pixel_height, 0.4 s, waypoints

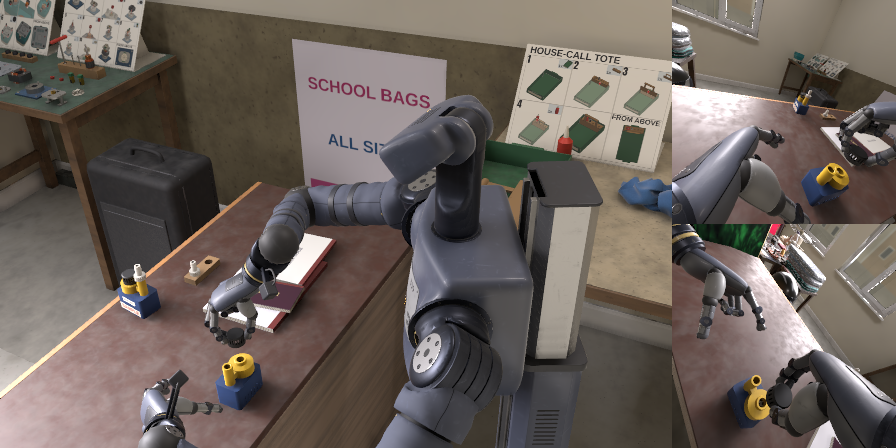R -246 933 1045, 0 100 0, -100 0 -5, 28, tips 15 25 124, 24 67 125, 7 69 125, -10 42 56, -22 42 51. L -318 964 914, 40 57 71, 87 0 -49, 96, tips 15 12 123, 23 -106 124, 6 -106 125, -10 -40 66, -21 -39 59. Base. Camera 1078, -3 55 83, 100 5 0

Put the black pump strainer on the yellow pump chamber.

R239347109500500500485t502518495i498491497m500491497r500500500l501499501 L189397114499499501500t500500500i500500500m500500500r500500500l501500500 B500500500
